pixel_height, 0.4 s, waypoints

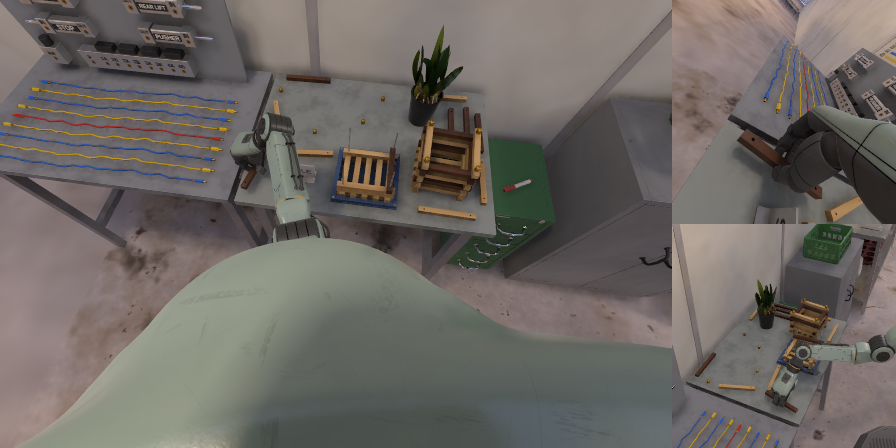R -266 827 613, 2 99 11, -93 -2 37, 12, tips 19 40 149, 31 71 149, 7 71 149, -14 51 68. Base. Camera 878, 0 90 44, 100 0 0

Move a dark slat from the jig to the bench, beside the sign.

R255171021501506501488t501525491i498490496m500487494r500500500 B500500500
